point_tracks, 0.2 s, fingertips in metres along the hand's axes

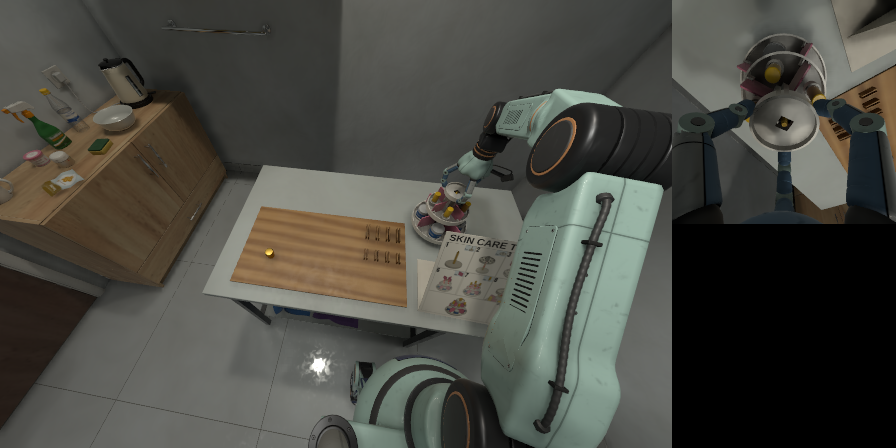R 413 -113 756, -1 56 83, -95 26 -18, 73, tips 0 -44 146, 39 22 147, -39 23 146. Base. Camera 1559, 0 -56 -83
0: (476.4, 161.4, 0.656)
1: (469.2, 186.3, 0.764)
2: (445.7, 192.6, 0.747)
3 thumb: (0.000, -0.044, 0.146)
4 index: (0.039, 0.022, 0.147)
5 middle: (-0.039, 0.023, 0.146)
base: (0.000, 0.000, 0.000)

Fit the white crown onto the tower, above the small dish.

0: (475.1, 163.2, 0.662)
1: (466.4, 188.2, 0.769)
2: (446.7, 193.5, 0.754)
3 thumb: (0.000, -0.034, 0.144)
4 index: (0.024, 0.016, 0.144)
5 middle: (-0.024, 0.016, 0.143)
